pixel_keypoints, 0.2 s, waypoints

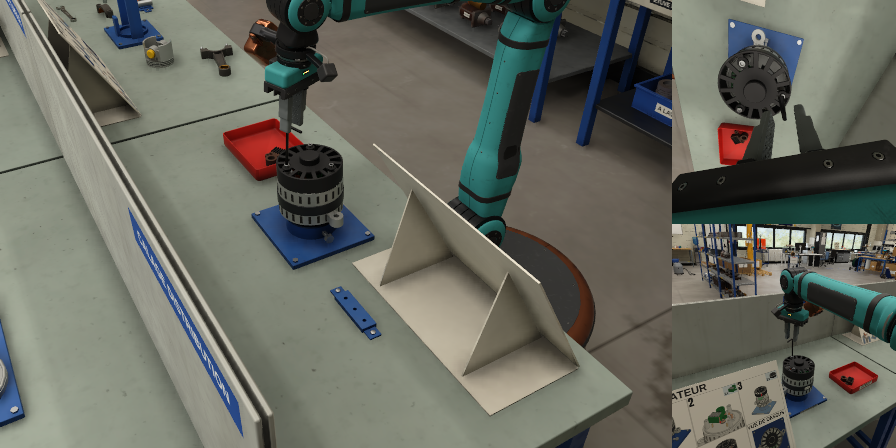R -81 -188 1250, -9 78 61, -56 47 -68, 25. Base. Camera 894, -1 -79 -61

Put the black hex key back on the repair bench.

R472242520461332506454342499 B500500500
